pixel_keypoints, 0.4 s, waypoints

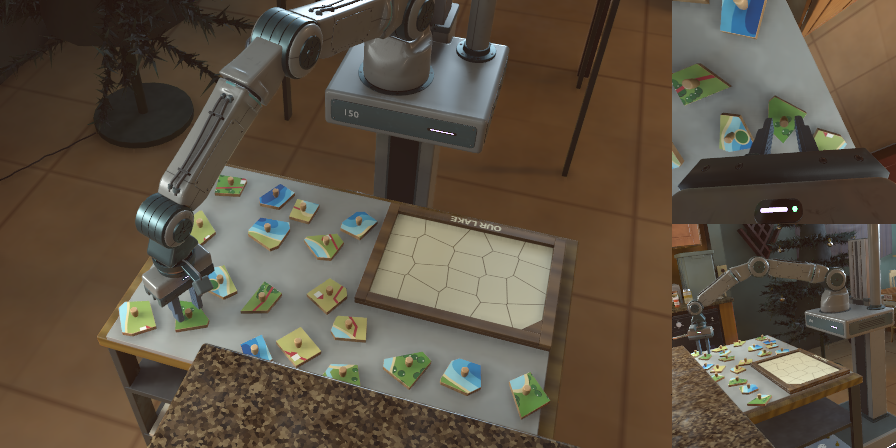R -262 148 1296, 1 69 73, -70 52 -48, 30. Base. Camera 1864, 0 -69 -72

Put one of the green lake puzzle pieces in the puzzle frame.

R341564506 B500500500
